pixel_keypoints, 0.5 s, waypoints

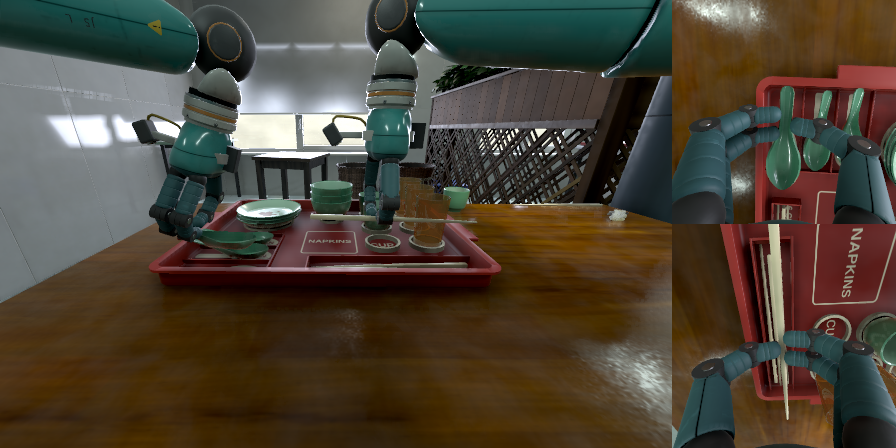R 63 -5 368, -2 94 35, 0 -35 94, 2, tips 0 -12 130, 12 7 130, -12 7 130. L -202 12 356, -32 90 30, 2 -31 95, 9, tips 0 15 129, 12 -11 130, -12 -12 131. Base. Head 0 21. Camera 955, 0 -94 -35

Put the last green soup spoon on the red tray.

R554428561542549561539541547t500503498i500498499m500497499 L391429566368539523360546547t500497498i500503499m500501499 B500500500 E500500
